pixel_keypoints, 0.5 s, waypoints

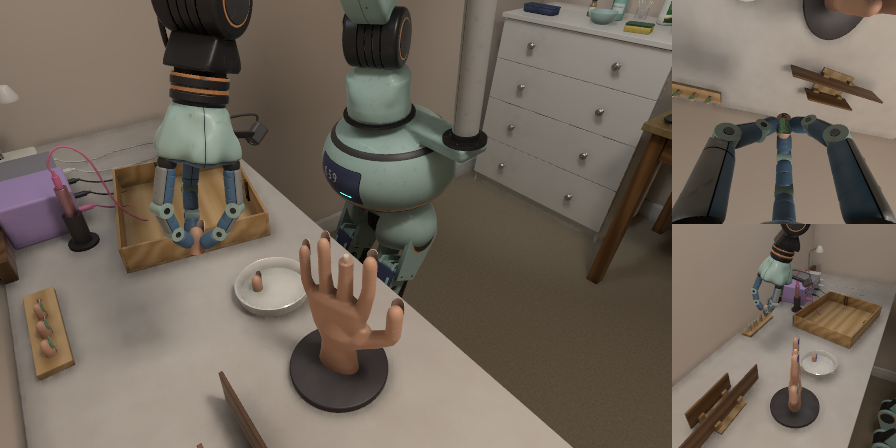R -165 12 506, -14 94 33, 43 35 -83, 11, tips 0 -15 145, 12 8 146, -9 6 145. Base. Camera 579, -1 -81 -59

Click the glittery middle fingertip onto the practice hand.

R469324429454477463469499447t500524485i469478472m529483476
